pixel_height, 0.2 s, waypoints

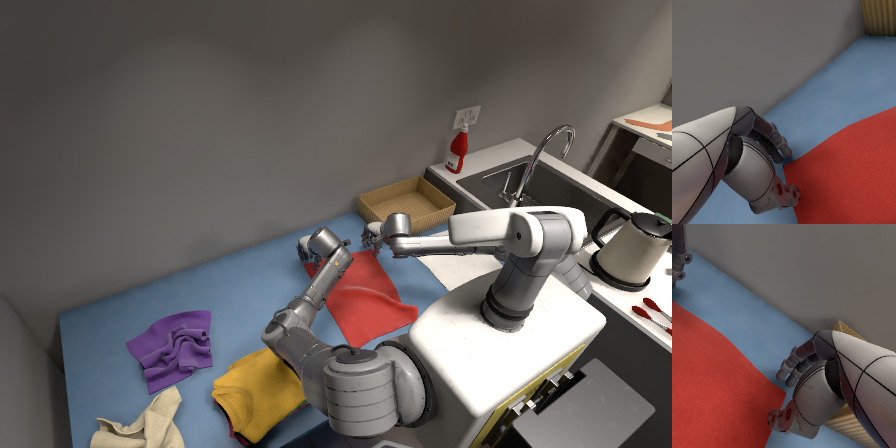R 186 1036 1060, -1 100 2, -43 -2 90, 38, tips 14 24 134, 25 78 135, 7 78 135, -12 78 131. L -28 1035 984, -1 100 2, 45 3 -89, 38, tips 14 -24 134, 25 -77 135, 7 -78 136, -12 -79 132. Base. Camera 1081, 4 66 75, 100 -5 0

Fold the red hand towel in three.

R369250028501503501500t500500500m500500500r500500500 L311262029501499501499t500500500i500500500 B500500500
